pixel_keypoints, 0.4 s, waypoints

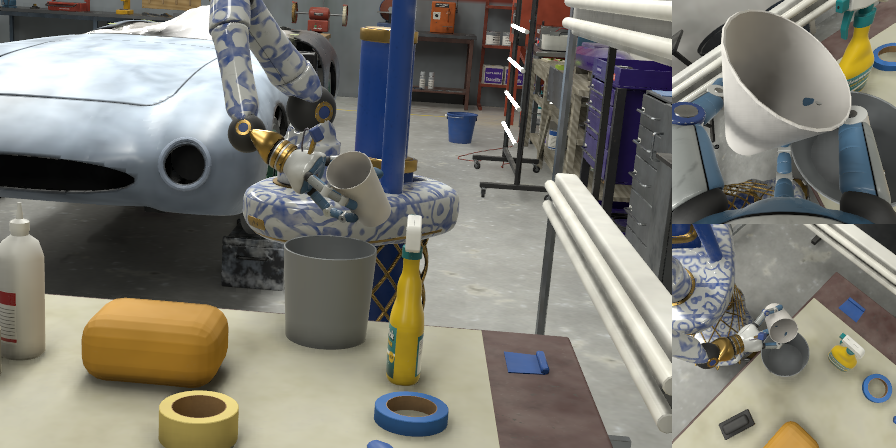R 36 -42 1844, 82 52 -23, -57 77 -27, 75, tips 0 -69 147, 27 17 148, -30 18 150. Camera 1380, 6 -97 -24

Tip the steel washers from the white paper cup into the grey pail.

R464442505527456494509512513t500503501i499498500m502497499
